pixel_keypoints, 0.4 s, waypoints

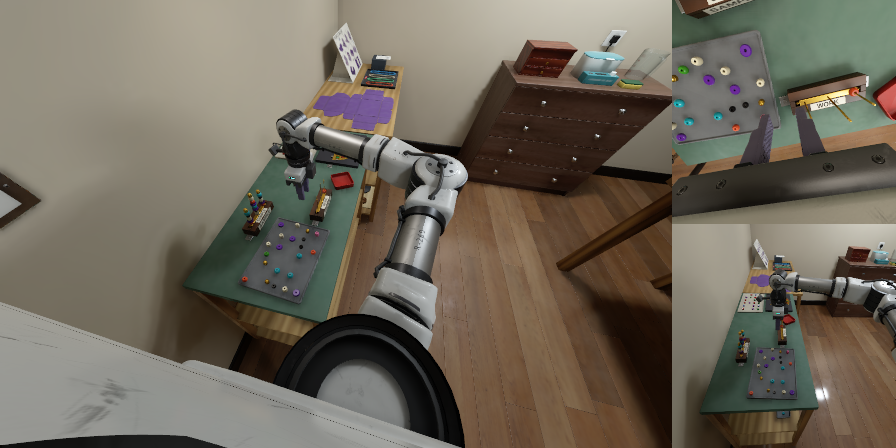R -106 -104 733, 0 61 79, 26 -76 59, 29. Base. Camera 661, 0 -62 -79

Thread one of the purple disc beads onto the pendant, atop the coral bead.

R449479549452522542457506541 B500500500
